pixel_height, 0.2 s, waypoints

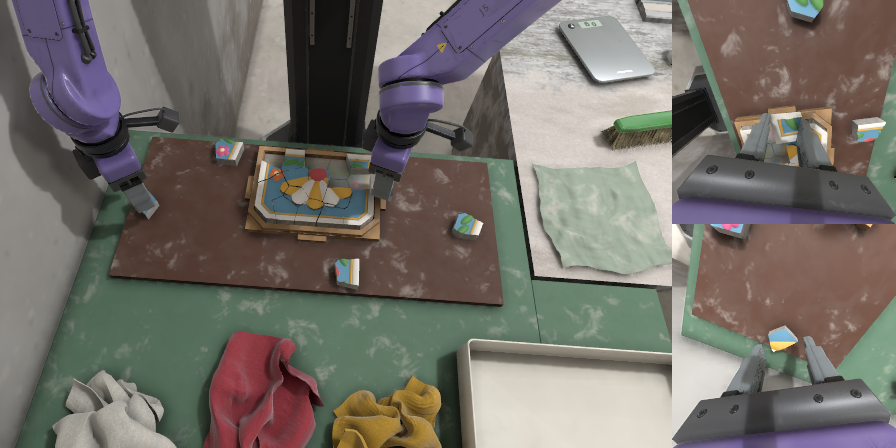R -288 631 395, 0 100 0, 54 0 -84, 54. L 113 625 421, 0 100 0, -36 0 -93, 39. Camera 704, 4 88 47, 100 -5 0

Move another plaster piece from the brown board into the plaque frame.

R135188073500499500500 L363171079500500500491
